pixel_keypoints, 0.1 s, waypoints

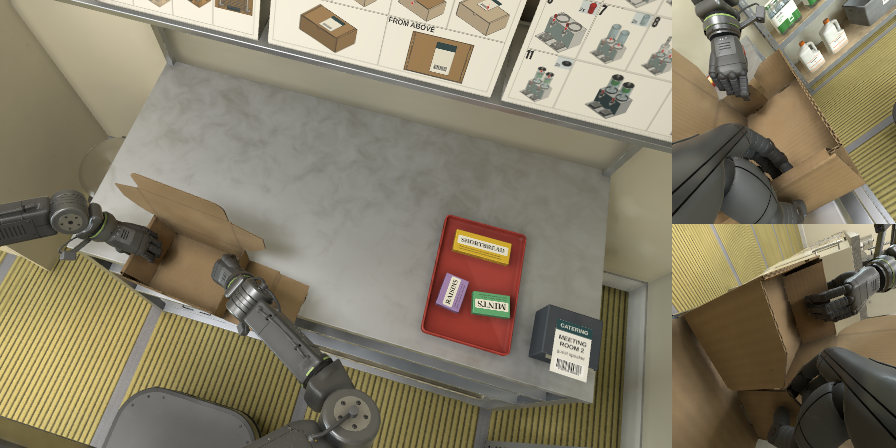R -225 107 1107, 18 -11 98, -93 -35 13, 0, tips 15 34 90, 16 45 92, 6 38 51, -9 36 47, -19 35 43. L -444 73 1111, -7 38 92, -98 -20 1, 26, tips 13 -22 104, 18 -59 105, 3 -63 105, -10 -63 102, -24 -60 92. Base. Camera 1829, 2 -39 -92

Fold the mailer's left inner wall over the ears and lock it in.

R380585504407572503396565504t506520485i503487492m500499502r500500500l501500500 L289520508301544507313549506t500495499i500504499m500503499r500502500l501502500 B499500500
